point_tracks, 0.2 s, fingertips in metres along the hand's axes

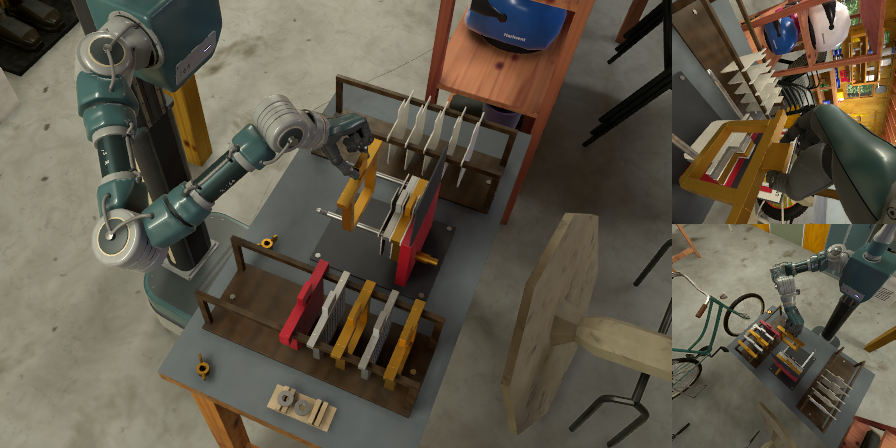R 44 -114 1183, 53 64 56, 39 -77 51, 21, tips 16 22 124, 16 71 125, 7 45 63, -10 42 56, -22 42 51. Base. Camera 2048, 0 -57 -82
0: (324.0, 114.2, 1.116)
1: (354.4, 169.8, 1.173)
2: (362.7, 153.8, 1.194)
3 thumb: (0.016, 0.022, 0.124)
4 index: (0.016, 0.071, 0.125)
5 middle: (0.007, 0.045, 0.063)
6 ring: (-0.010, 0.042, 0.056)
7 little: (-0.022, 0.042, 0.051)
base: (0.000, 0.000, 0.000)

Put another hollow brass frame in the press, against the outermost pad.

0: (342.4, 101.4, 1.139)
1: (373.1, 153.5, 1.200)
2: (378.0, 143.6, 1.213)
3 thumb: (0.017, 0.045, 0.118)
4 index: (0.018, 0.049, 0.119)
6 ring: (-0.011, 0.042, 0.056)
